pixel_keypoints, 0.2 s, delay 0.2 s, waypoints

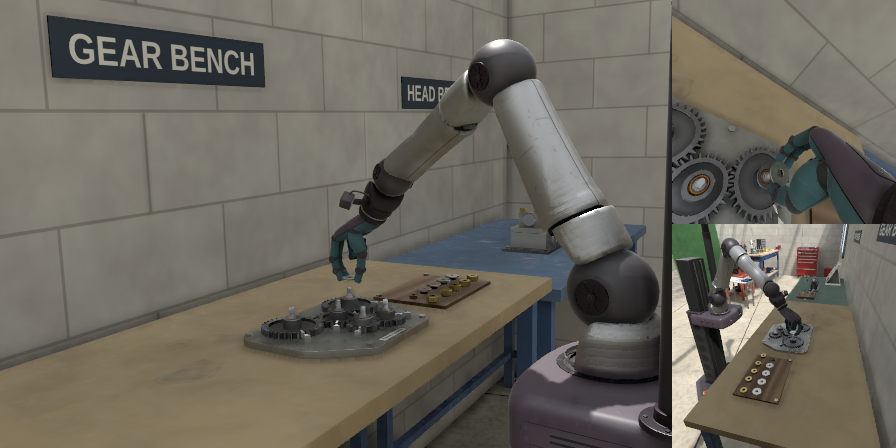R 29 106 1396, 3 99 14, -69 -8 72, 27, tips 15 24 124, 24 66 126, 6 66 125, -10 43 56, -22 41 51. Base. Camera 1241, -3 -99 -14

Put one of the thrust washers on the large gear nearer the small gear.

R510496500518583504507580496t501509498i499495499m500497500r500499501l500500500 B500499500
